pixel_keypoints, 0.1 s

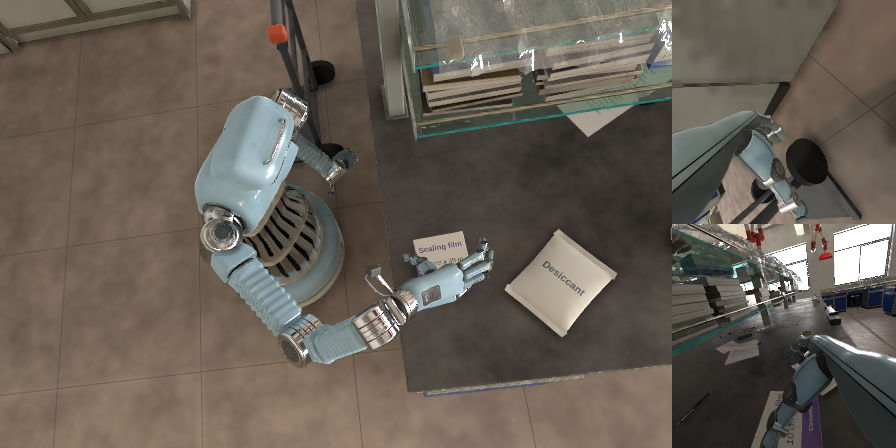R 223 54 1180, -1 -49 87, 98 -18 -8, 108, tips 16 9 119, 25 170 118, 7 170 118, -12 171 113, -28 165 94. L -9 -230 2194, -65 -11 75, -74 28 -61, 108, tips 16 -23 126, 25 -155 127, 7 -155 127, -11 -156 122, -28 -156 103. Camera 2201, -14 -33 -93

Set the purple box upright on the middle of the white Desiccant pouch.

R617587500576545500637530500t500500500i500500500m500500500r500500500l499503497 L518413506485417506509406505
